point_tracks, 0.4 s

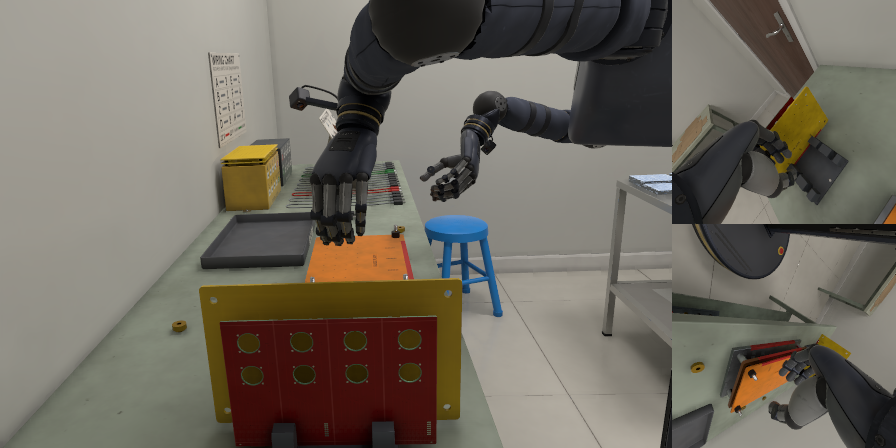R 205 -81 1156, -88 46 8, 33 73 -61, 40, tips 15 20 124, 21 75 125, 4 74 125, -12 75 122, -28 77 110. L 0 9 733, 5 96 29, 39 -29 87, 17, tips 15 -31 124, 21 -63 126, 4 -63 126, -12 -63 122, -28 -65 109. Base. Camera 448, -5 -96 -29
0: (482.3, 158.2, 1.146)
1: (425.2, 175.3, 1.174)
2: (437.4, 194.5, 1.138)
3: (0.015, 0.020, 0.124)
4: (0.021, 0.075, 0.125)
5: (0.004, 0.074, 0.125)
6: (-0.012, 0.075, 0.122)
7: (-0.028, 0.077, 0.110)
10: (330.1, 141.0, 0.699)
11: (340.0, 225.8, 0.750)
12: (329.1, 234.1, 0.717)
13: (0.015, -0.031, 0.124)
14: (0.021, -0.063, 0.126)
15: (0.004, -0.063, 0.126)
16: (-0.012, -0.063, 0.122)
17: (-0.028, -0.065, 0.109)
base: (0.000, 0.000, 0.000)

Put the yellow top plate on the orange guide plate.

0: (477.8, 174.2, 1.125)
1: (417.6, 174.2, 1.133)
2: (425.2, 201.0, 1.118)
3: (0.015, 0.019, 0.124)
5: (0.004, 0.074, 0.126)
6: (-0.013, 0.075, 0.122)
7: (-0.028, 0.078, 0.109)
10: (322.0, 148.7, 0.609)
11: (330.8, 244.4, 0.661)
12: (324.8, 254.9, 0.627)
16: (-0.012, -0.064, 0.122)
